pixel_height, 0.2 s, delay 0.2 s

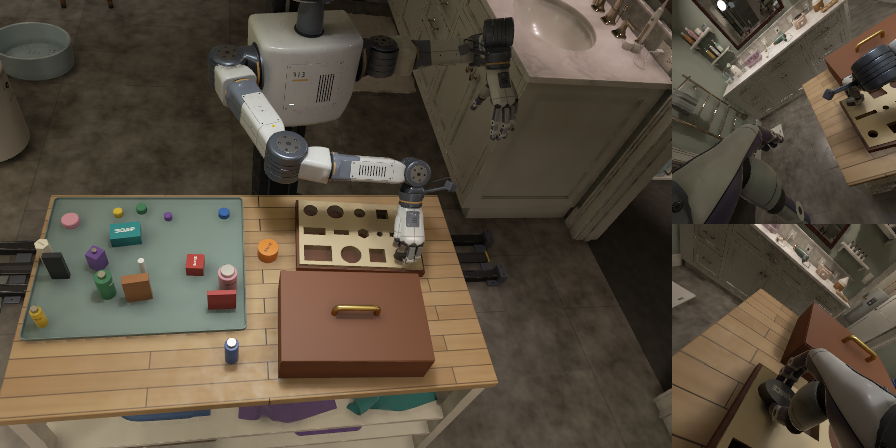R 361 1096 809, 3 100 -1, 6 -1 -100, 26, tips 16 26 124, 24 67 126, 6 67 125, -11 43 56, -22 42 51. L 532 854 1085, 0 100 0, -34 0 94, 96, tips 15 12 123, 21 -106 124, 4 -106 125, -13 -107 122, -28 -104 102. Base. Camera 1153, 12 77 62, 99 -15 0

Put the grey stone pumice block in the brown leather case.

R406252049500500500485t501507498i499496499m500497499r500500500l501499500 L484120299
